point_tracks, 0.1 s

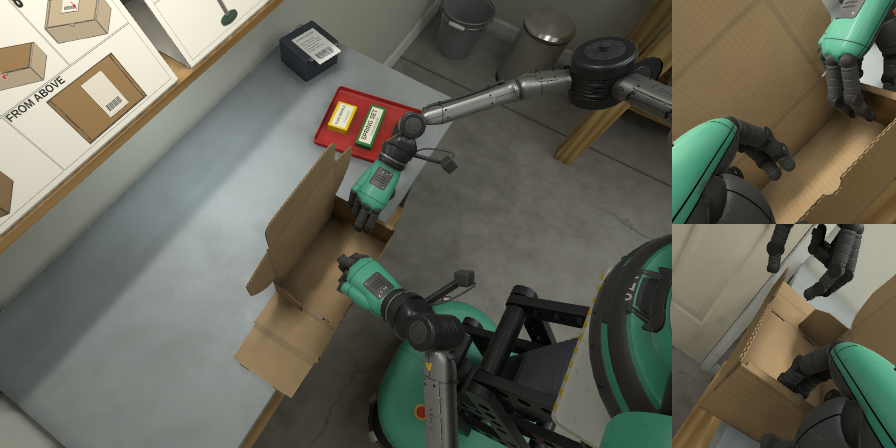R 72 -7 858, -18 57 81, -51 65 -57, 26, tips 15 26 124, 24 68 125, 6 68 125, -10 39 68, -21 39 59. L 46 108 739, -18 25 95, 63 77 -8, 44, tips 15 -17 124, 24 -76 125, 6 -76 125, -10 -40 66, -22 -39 59. Base. Camera 814, 5 -43 -90
0: (383.2, 184.5, 0.761)
1: (372.9, 213.2, 0.871)
2: (363.2, 226.9, 0.845)
3: (0.015, 0.026, 0.124)
4: (0.024, 0.068, 0.125)
5: (0.006, 0.068, 0.125)
6: (-0.010, 0.039, 0.068)
7: (-0.021, 0.039, 0.059)
10: (378.0, 272.3, 0.624)
11: (370.6, 294.0, 0.736)
12: (349.0, 267.4, 0.741)
13: (0.015, -0.017, 0.124)
14: (0.024, -0.076, 0.125)
15: (0.006, -0.076, 0.125)
16: (-0.010, -0.040, 0.066)
17: (-0.022, -0.039, 0.059)
base: (0.000, 0.000, 0.000)

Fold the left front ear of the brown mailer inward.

0: (381.7, 177.7, 0.739)
1: (374.6, 206.7, 0.852)
2: (361.7, 224.6, 0.819)
3: (0.015, 0.018, 0.124)
4: (0.024, 0.076, 0.125)
5: (0.006, 0.076, 0.125)
6: (-0.010, 0.040, 0.074)
7: (-0.021, 0.039, 0.060)
10: (370.7, 299.9, 0.604)
11: (363.3, 316.3, 0.715)
12: (346.6, 290.3, 0.722)
13: (0.015, -0.022, 0.124)
14: (0.024, -0.074, 0.125)
15: (0.006, -0.073, 0.124)
16: (-0.010, -0.041, 0.065)
17: (-0.021, -0.039, 0.059)
